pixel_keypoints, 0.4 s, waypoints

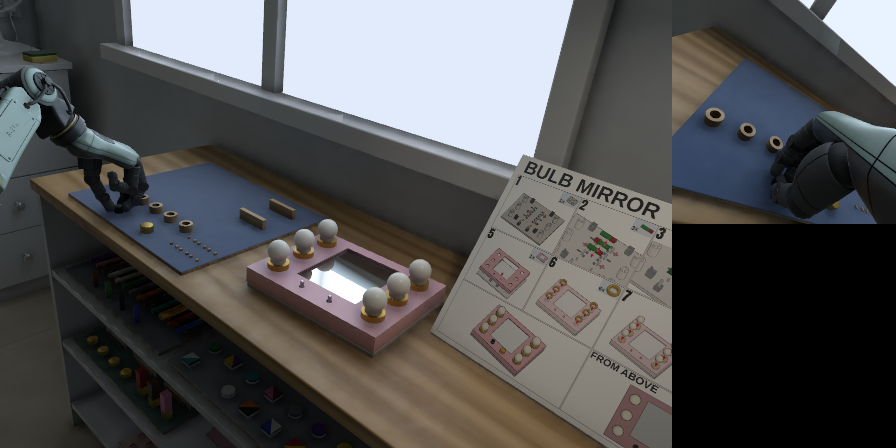R -434 -43 1097, -7 89 44, 84 -19 50, 8, tips 19 42 148, 31 67 150, 8 70 149, -13 48 72. Base. Camera 498, 9 -90 -43

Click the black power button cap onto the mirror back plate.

R278350476280441479290438475t501513496i499494498m499494498r500501497 B500500500
